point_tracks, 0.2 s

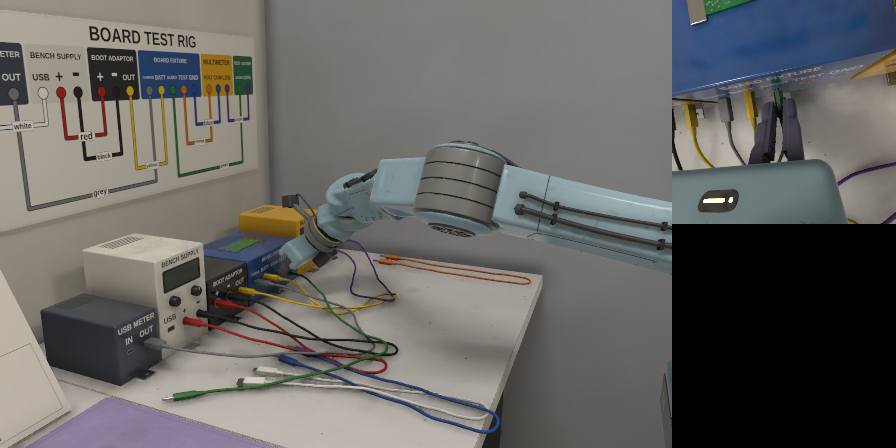R -89 81 1089, -63 62 47, 43 -22 87, 8. Base. Camera 393, 0 -97 -24
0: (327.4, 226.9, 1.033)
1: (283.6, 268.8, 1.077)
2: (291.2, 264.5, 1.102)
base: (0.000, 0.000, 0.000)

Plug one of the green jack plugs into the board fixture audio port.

0: (322.5, 226.8, 1.037)
1: (279.8, 267.4, 1.085)
2: (285.3, 264.4, 1.102)
